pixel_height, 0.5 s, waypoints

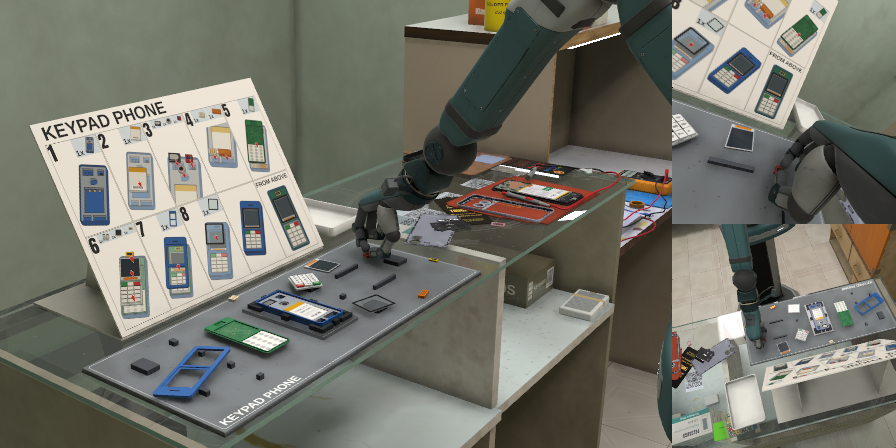R 49 521 1322, -19 98 -6, -50 -5 86, 1, tips 18 35 106, 19 56 108, 6 44 66. Camera 534, 0 33 94, 100 1 0

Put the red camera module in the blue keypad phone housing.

R341256034501485499499t500502499i500498499m500500502
